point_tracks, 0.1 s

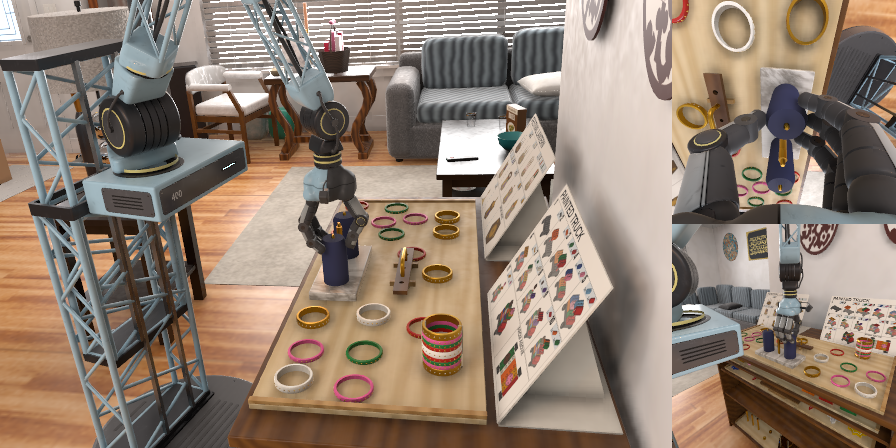R -3 34 1385, 8 91 40, -98 0 19, 52, tips 0 -36 176, 30 26 177, 0 40 178, -30 27 177. Base. Camera 723, -7 -91 -40
0: (329.3, 188.2, 1.337)
1: (349.5, 238.2, 1.378)
2: (317.9, 238.0, 1.391)
3: (0.000, -0.036, 0.176)
4: (0.030, 0.026, 0.177)
5: (0.000, 0.040, 0.178)
6: (-0.030, 0.027, 0.177)
base: (0.000, 0.000, 0.000)

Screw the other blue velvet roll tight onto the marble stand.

0: (329.1, 188.8, 1.335)
1: (344.8, 240.6, 1.370)
2: (322.3, 237.2, 1.395)
3: (0.000, -0.023, 0.173)
4: (0.030, 0.026, 0.176)
5: (0.000, 0.025, 0.176)
6: (-0.030, 0.025, 0.177)
